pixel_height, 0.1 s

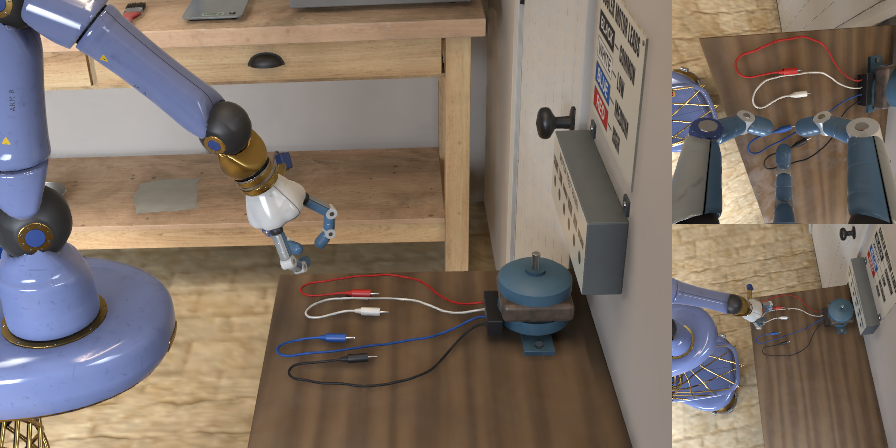R -82 764 1275, 40 91 15, 71 -20 -68, 28, tips 0 -22 133, 19 11 133, -19 11 133. Base. Camera 885, -3 49 87, 100 6 0

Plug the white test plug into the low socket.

R315259105501518497501t500500500i500500500m500500500
